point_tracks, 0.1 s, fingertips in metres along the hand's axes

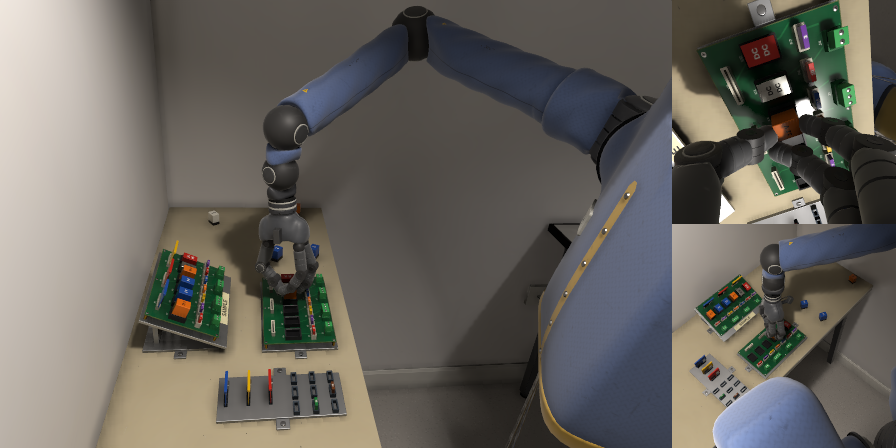R -109 140 1170, 2 94 34, 97 6 -23, 4, tips 0 -17 175, 15 23 178, -15 -5 171. Base. Camera 748, 7 -88 -47
0: (283.4, 235.6, 1.129)
1: (281.2, 285.3, 1.172)
2: (291.5, 286.2, 1.167)
3 thumb: (0.000, -0.017, 0.175)
4 index: (0.015, 0.023, 0.178)
5 middle: (-0.015, -0.005, 0.171)
base: (0.000, 0.000, 0.000)

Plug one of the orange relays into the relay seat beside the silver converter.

0: (284.0, 238.4, 1.134)
1: (282.8, 287.9, 1.176)
2: (291.3, 288.7, 1.172)
3 thumb: (0.000, 0.010, 0.162)
4 index: (0.015, -0.004, 0.168)
5 middle: (-0.015, -0.012, 0.168)
